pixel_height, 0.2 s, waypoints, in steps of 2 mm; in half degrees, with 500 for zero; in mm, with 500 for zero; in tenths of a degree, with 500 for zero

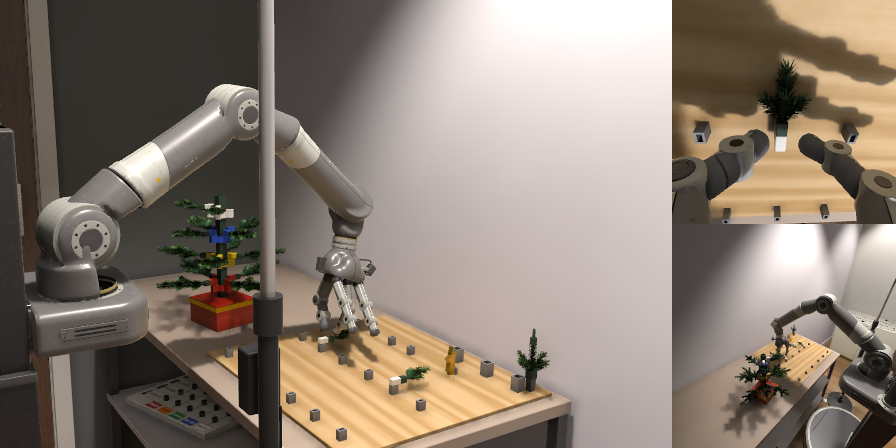R -4 606 1725, -15 97 -21, 57 -9 -82, 26, tips 0 -25 176, 30 125 157, 0 23 178, -30 125 157. Base. Camera 1436, 0 21 98, 100 -1 0

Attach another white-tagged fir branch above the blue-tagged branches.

R330324414500500500501t500500500i500499501m500500500r500500500 B500500500
